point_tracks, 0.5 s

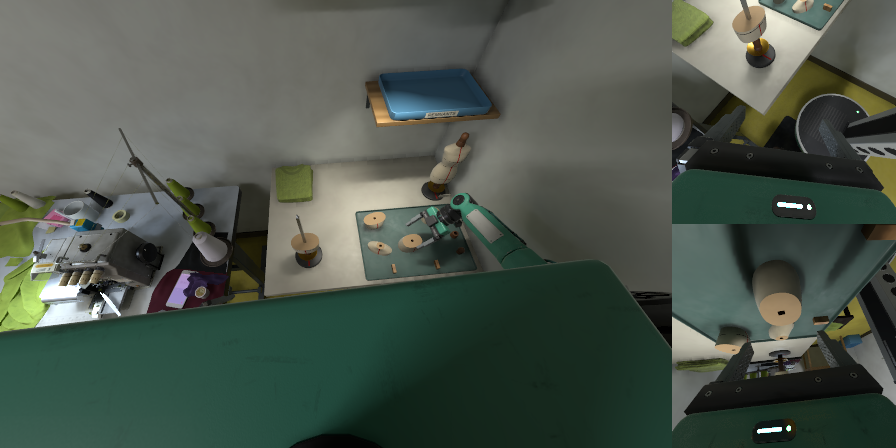R 316 44 915, -65 52 56, 27 84 -47, 95. L -286 270 665, 50 -3 87, 53 80 -28, 110. Base. Camera 915, -1 -49 -87
0: (440.6, 218.0, 0.848)
1: (407.6, 222.0, 0.942)
2: (419.9, 246.6, 0.888)
10: (194.7, 334.1, 0.561)
11: (246.5, 336.3, 0.647)
12: (228.1, 295.6, 0.683)
base: (0.000, 0.000, 0.000)

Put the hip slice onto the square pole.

0: (441.2, 220.8, 0.869)
1: (409.0, 224.4, 0.964)
2: (421.0, 248.6, 0.909)
10: (194.6, 334.1, 0.562)
11: (246.4, 336.3, 0.648)
12: (228.1, 295.6, 0.683)
